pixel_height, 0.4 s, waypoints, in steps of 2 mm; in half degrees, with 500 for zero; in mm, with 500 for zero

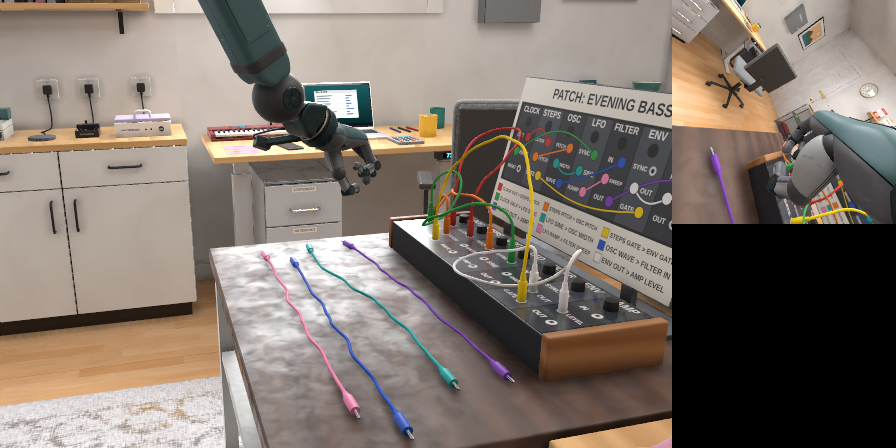R 46 257 1089, 37 93 5, 57 -27 77, 8, tips 18 30 107, 18 63 108, 7 44 74. Camera 1188, 0 28 96, 100 1 0

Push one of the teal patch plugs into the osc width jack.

R347202455518531537500t500500500i500500500m500500500
